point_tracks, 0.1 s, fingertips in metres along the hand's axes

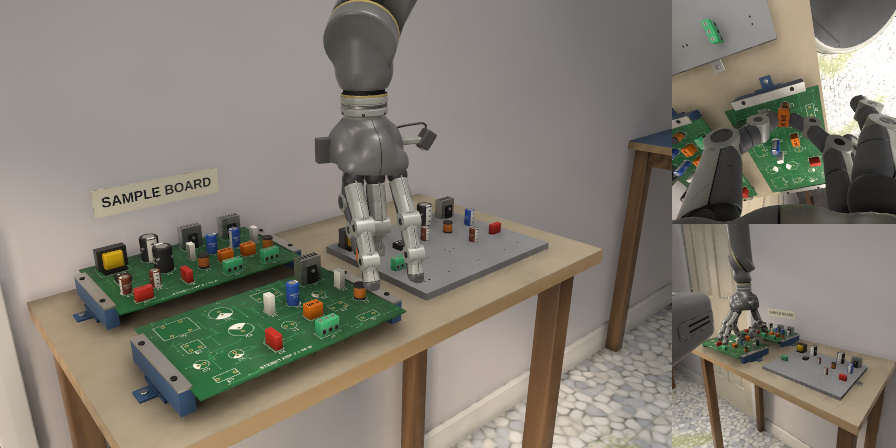R 40 28 807, 2 94 34, 32 31 -89, 11, tips 0 -19 176, 30 95 176, 0 15 178, -30 100 175. Base. Camera 404, -2 -94 -34
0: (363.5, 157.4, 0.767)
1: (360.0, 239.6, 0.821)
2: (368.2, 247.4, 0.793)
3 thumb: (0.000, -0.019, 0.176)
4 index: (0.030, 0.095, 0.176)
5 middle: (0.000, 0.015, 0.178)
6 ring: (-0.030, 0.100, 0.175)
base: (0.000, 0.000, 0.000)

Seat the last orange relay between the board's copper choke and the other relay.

0: (343.3, 178.1, 0.754)
1: (340.2, 262.2, 0.802)
2: (348.4, 267.1, 0.786)
3 thumb: (0.000, -0.011, 0.172)
4 index: (0.030, 0.096, 0.176)
5 middle: (0.000, 0.001, 0.172)
6 ring: (-0.030, 0.099, 0.175)
